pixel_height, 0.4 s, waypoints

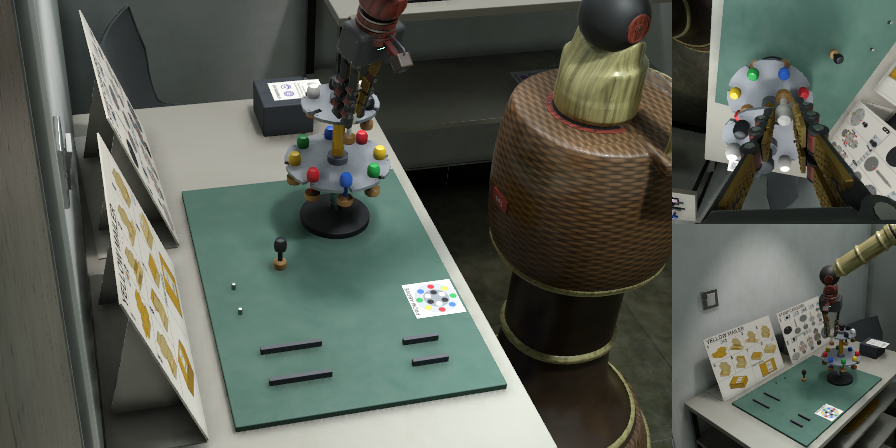R 63 850 1468, -15 97 21, -81 0 -59, 22. Base. Camera 1146, 3 60 80, 100 -4 0

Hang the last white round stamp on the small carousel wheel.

R348102292500500500512 B500500500
